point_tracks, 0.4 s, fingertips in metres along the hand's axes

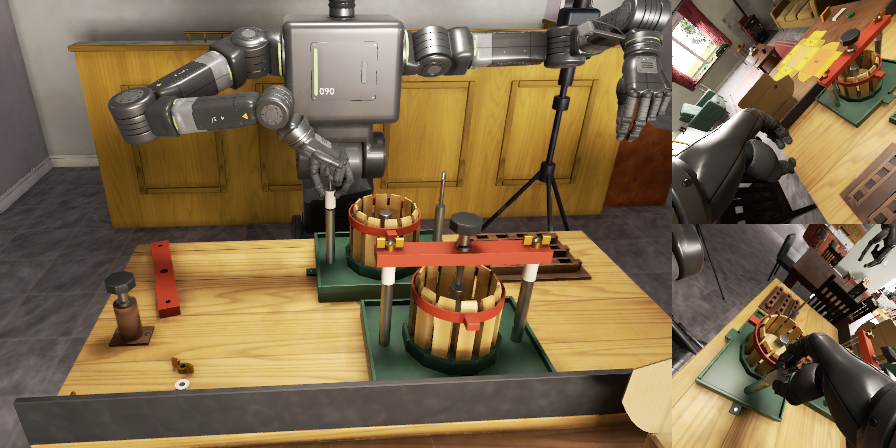R -13 -74 1148, 2 87 50, 100 -5 5, 15, tips 15 31 124, 24 61 125, 6 61 125, -10 43 56, -22 42 51. L 547 -177 995, -1 89 46, 19 -45 87, 19, tips 15 -29 125, 24 -64 126, 7 -64 126, -10 -40 66, -21 -39 60. Base. Camera 674, 0 -89 -46
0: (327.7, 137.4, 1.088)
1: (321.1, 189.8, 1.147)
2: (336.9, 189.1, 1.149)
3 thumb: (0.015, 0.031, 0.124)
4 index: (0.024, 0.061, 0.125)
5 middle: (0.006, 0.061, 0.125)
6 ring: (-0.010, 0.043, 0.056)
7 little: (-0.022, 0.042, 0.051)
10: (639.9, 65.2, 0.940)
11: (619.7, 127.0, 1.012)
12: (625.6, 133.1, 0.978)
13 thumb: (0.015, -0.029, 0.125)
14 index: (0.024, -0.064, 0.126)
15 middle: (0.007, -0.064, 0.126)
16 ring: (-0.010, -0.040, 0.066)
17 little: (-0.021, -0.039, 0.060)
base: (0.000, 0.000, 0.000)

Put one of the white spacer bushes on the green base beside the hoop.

0: (327.8, 139.5, 1.091)
1: (321.0, 191.6, 1.149)
2: (337.1, 190.9, 1.151)
3 thumb: (0.015, 0.030, 0.124)
4 index: (0.024, 0.062, 0.125)
5 middle: (0.006, 0.062, 0.125)
6 ring: (-0.011, 0.042, 0.056)
7 little: (-0.022, 0.041, 0.051)
10: (639.9, 65.3, 0.940)
11: (619.8, 127.0, 1.012)
12: (625.7, 133.2, 0.978)
